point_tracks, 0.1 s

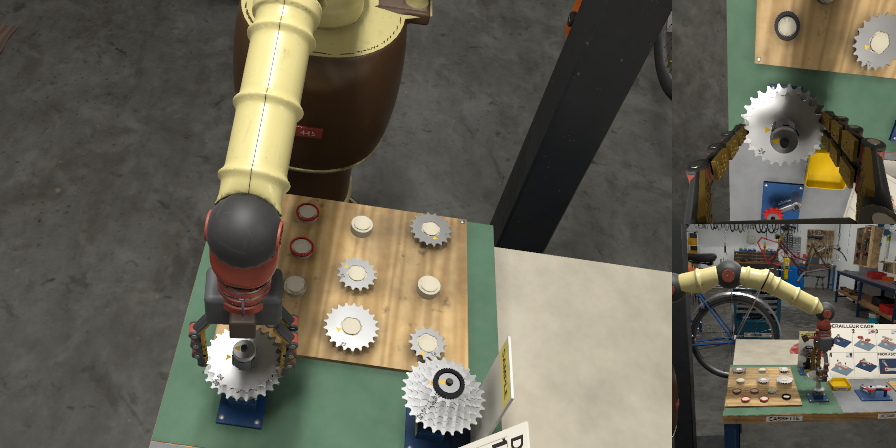R -127 183 1008, -10 63 77, 99 3 10, 98. Base. Camera 1023, 10 -63 -77
0: (243.1, 308.5, 0.916)
1: (199.3, 355.3, 1.002)
2: (286.1, 356.2, 1.014)
base: (0.000, 0.000, 0.000)

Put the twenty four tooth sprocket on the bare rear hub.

0: (242.9, 309.0, 0.916)
1: (195.5, 355.7, 1.002)
2: (289.7, 356.7, 1.015)
